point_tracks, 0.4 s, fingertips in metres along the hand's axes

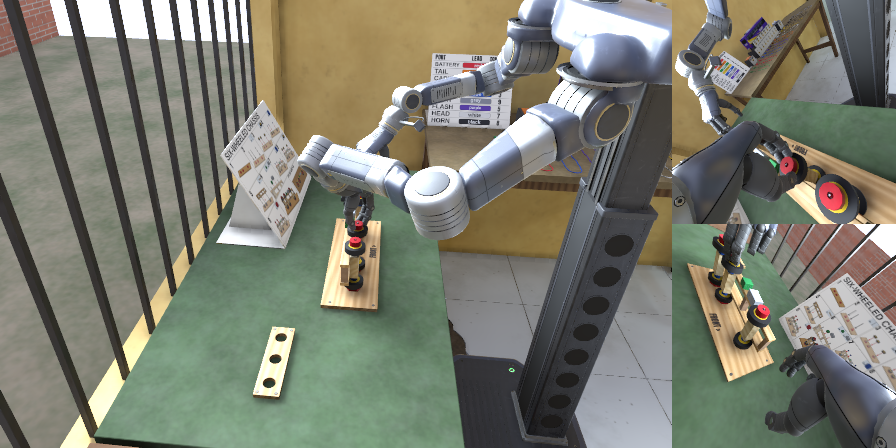R 103 -138 1444, -2 85 53, -87 25 -42, 60, tips 15 9 124, 24 84 125, 6 84 126, -10 41 66, -21 39 59. L 50 -4 1180, 0 83 55, -66 41 -63, 19, tips 15 -30 124, 23 -65 125, 7 -64 125, -10 -43 56, -22 -42 51. Base. Camera 776, 1 -85 -53
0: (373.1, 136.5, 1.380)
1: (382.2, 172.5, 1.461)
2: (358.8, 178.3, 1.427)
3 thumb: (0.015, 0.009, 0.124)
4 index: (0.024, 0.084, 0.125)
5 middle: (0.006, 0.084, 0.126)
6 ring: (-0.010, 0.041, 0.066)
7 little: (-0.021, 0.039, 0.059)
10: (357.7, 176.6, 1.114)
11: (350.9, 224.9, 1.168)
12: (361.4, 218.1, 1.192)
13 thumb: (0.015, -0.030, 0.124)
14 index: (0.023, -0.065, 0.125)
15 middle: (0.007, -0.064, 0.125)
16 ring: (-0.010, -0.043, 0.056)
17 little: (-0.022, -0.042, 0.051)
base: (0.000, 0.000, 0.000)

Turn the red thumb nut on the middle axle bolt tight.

0: (373.1, 136.4, 1.380)
1: (382.3, 172.4, 1.461)
2: (358.8, 178.2, 1.427)
3 thumb: (0.016, 0.009, 0.124)
10: (357.3, 175.7, 1.117)
11: (351.4, 221.7, 1.179)
12: (361.5, 220.4, 1.183)
13 thumb: (0.016, -0.042, 0.121)
14 index: (0.023, -0.059, 0.124)
15 middle: (0.006, -0.060, 0.123)
16 ring: (-0.011, -0.043, 0.056)
